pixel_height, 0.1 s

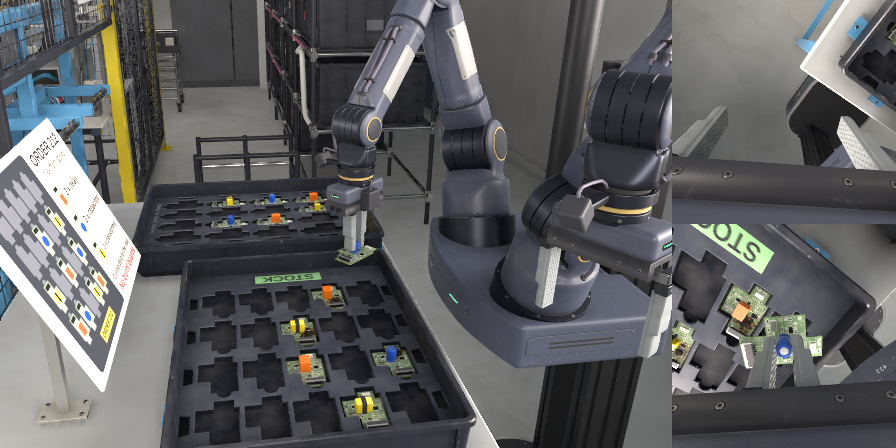R 39 493 1086, 0 100 0, 66 0 76, 15. L 277 349 579, 0 100 1, -61 -1 79, 110. Base. Camera 624, 0 39 92, 100 -1 0

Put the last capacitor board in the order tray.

R347230131501514500494 L593317275500500500500
